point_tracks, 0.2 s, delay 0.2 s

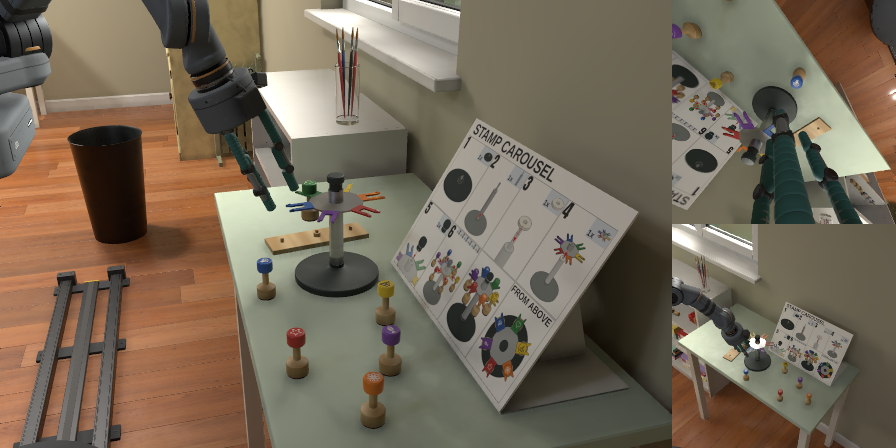R -101 -53 1056, 39 79 47, -89 46 -5, 48. Camera 570, -1 -91 -42
0: (239.9, 127.0, 1.000)
1: (291.8, 181.1, 1.058)
2: (254.9, 200.1, 1.054)

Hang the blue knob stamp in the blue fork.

0: (226.4, 174.7, 0.986)
1: (276.6, 224.6, 1.055)
2: (240.5, 245.8, 1.043)
